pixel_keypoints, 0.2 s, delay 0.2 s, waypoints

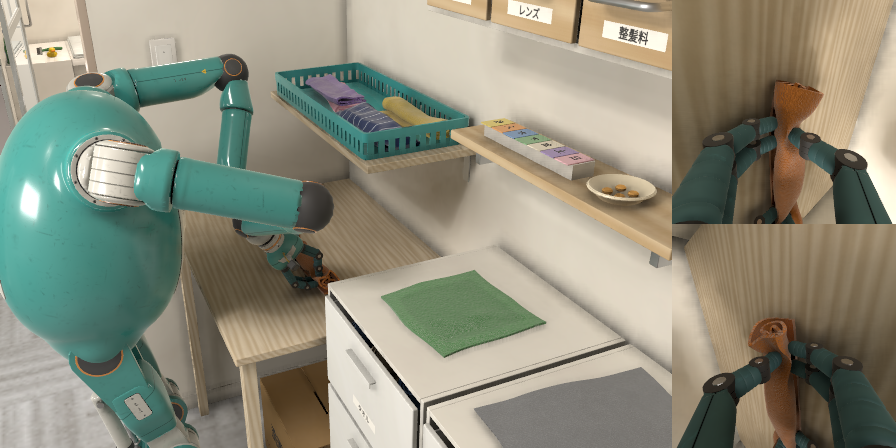R -50 124 1665, 59 56 58, -69 72 2, 6, tips 0 -11 144, 12 12 146, -12 12 146. L -111 66 1793, 62 59 53, 69 -72 -1, 10, tips 0 13 144, 12 -15 146, -12 -14 146. Base. Camera 868, -3 -90 -43

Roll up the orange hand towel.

R448532499480573500474582499t500498500i500501500m500501500 L426491500458533500452541499t500489496i500510496m500510496 B501500500
